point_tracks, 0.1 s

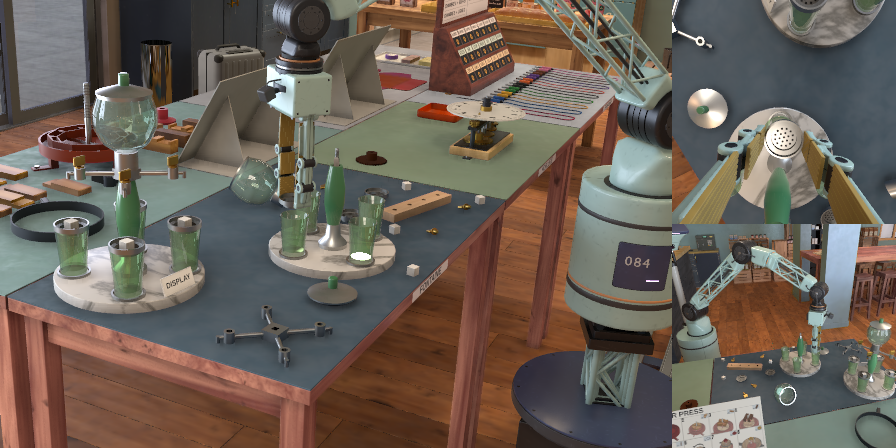R -82 -67 1796, -6 93 37, -50 -34 80, 58. Camera 738, 5 -93 -36
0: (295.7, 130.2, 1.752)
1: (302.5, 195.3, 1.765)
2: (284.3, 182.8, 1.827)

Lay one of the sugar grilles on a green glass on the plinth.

0: (296.2, 133.6, 1.750)
1: (303.5, 198.5, 1.762)
2: (285.3, 186.6, 1.824)
